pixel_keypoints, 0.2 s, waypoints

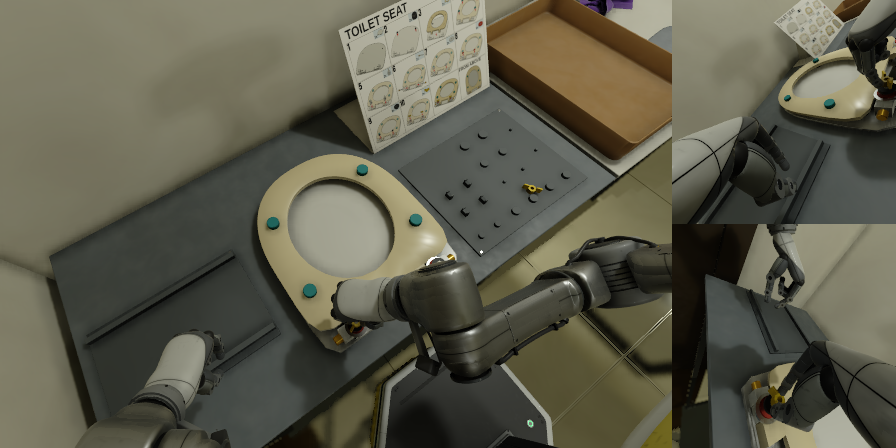R 35 175 618, 2 45 89, -98 -18 11, 5, tips 16 34 135, 18 61 136, 7 49 67, -11 47 61. L -199 236 570, 5 46 89, 7 89 -46, 5, tips 16 -35 135, 17 -65 135, 7 -47 81, -11 -43 71. Base. Camera 711, -4 -46 -89

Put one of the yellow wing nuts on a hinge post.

R520619501522643501513639501t502518494i502484494m500499500r500500500 L351695501381716503383697499t500500500i500500500m500500500r500500500
